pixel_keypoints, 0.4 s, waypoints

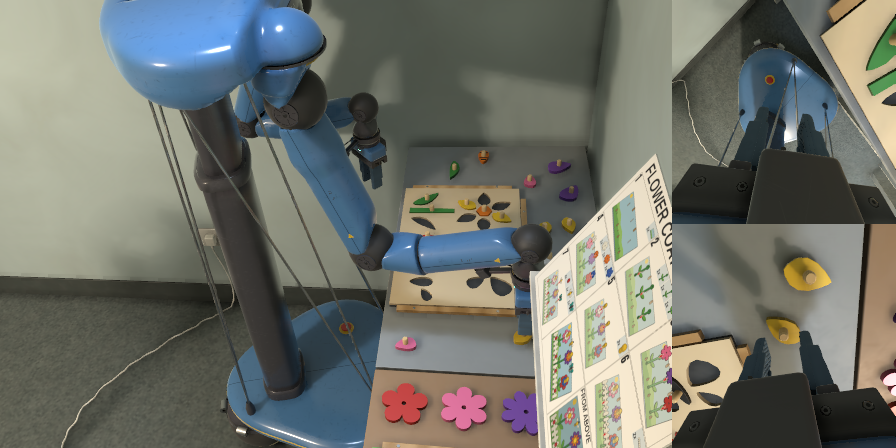R 394 203 1422, 12 75 65, -17 67 -73, 34. L 96 -118 1817, 13 74 65, 53 50 -68, 35. Base. Camera 1185, -13 -75 -65

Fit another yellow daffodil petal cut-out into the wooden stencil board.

R689598513685644510686668516 L530377500541439500529425500 B500500500
